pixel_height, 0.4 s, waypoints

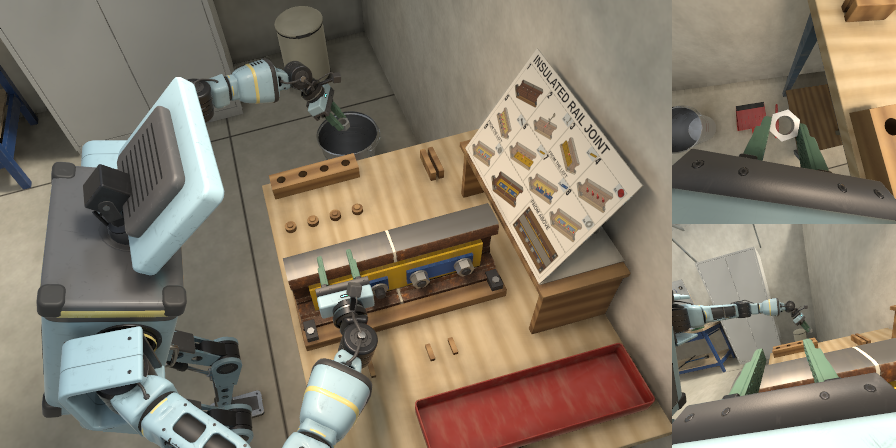R -126 1051 701, -21 0 98, 98 0 21, 53. L -135 1262 1352, 50 86 -8, -15 0 -99, 35. Base. Camera 1316, -9 79 60, 99 12 0

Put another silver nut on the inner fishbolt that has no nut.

R336258263500500500500 L340121051500500501485
